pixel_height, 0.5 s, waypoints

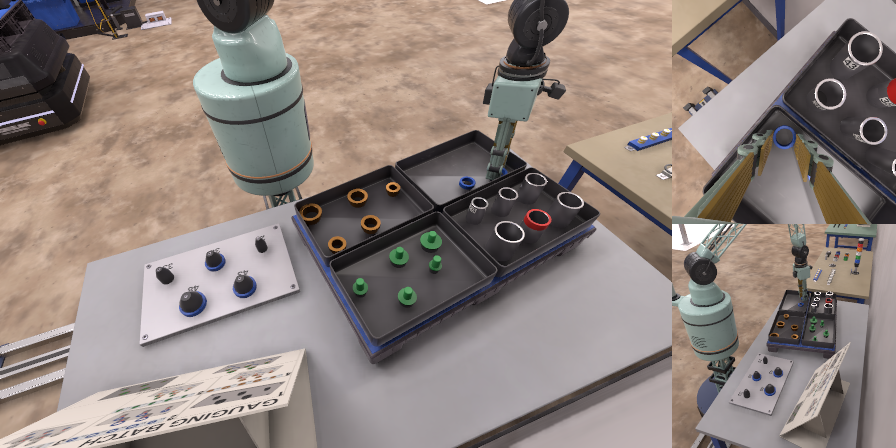R 380 560 641, 9 99 -5, -51 0 -86, 43. Base. Camera 666, -6 77 64, 100 7 0

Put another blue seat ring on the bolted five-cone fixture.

R501151150500500500490 B500500500
